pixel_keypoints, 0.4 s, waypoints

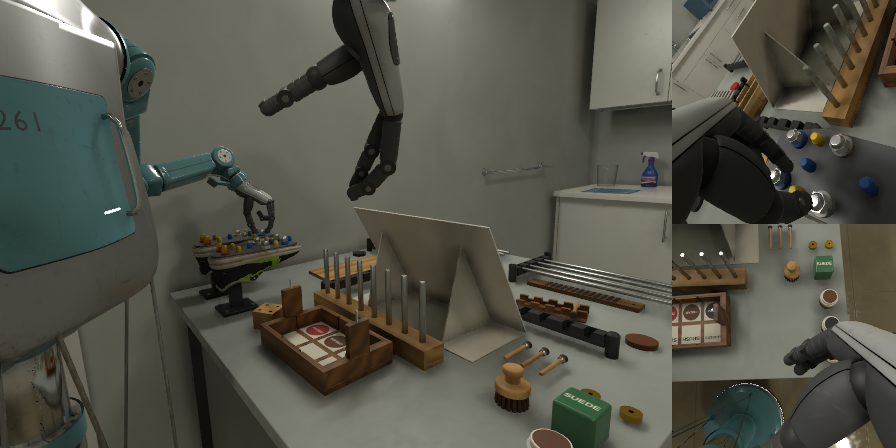R -20 -79 386, -66 61 44, 74 63 22, 96, tips 15 -12 123, 21 106 124, 4 106 125. L -216 13 1101, 4 98 19, -100 4 0, 12, tips 16 -28 124, 15 -66 125, 7 -44 74. Base. Camera 416, -4 -98 -18

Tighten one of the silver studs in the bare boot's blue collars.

R566239500t500500500i500500500 L427442497425505492433503501t500500500i500500500m500500500 B500500500
